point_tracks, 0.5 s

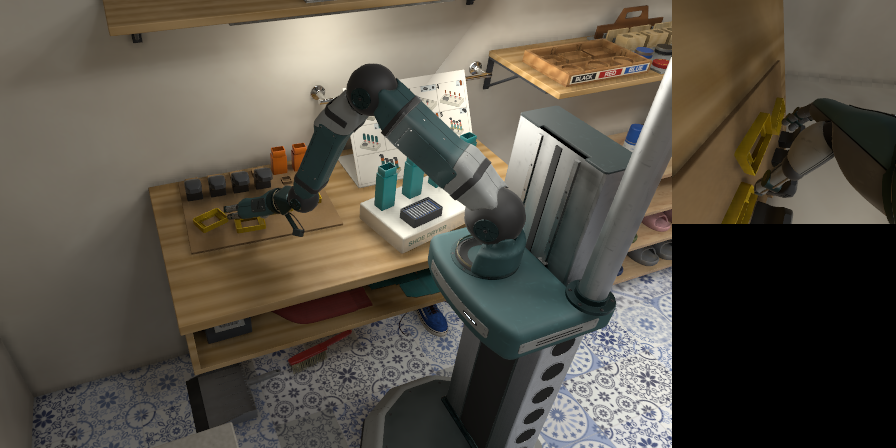R -235 -32 1484, -23 5 97, -97 7 -24, 93, tips 15 -7 124, 24 101 125, 6 101 125. Base. Camera 1751, 1 -78 -62
0: (252.5, 208.0, 1.368)
1: (269.4, 209.9, 1.498)
2: (227.6, 212.5, 1.471)
3: (0.015, -0.007, 0.124)
4: (0.024, 0.101, 0.125)
5: (0.006, 0.101, 0.125)
base: (0.000, 0.000, 0.000)

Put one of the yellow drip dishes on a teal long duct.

0: (252.1, 212.5, 1.376)
1: (268.8, 214.4, 1.506)
2: (227.3, 217.0, 1.479)
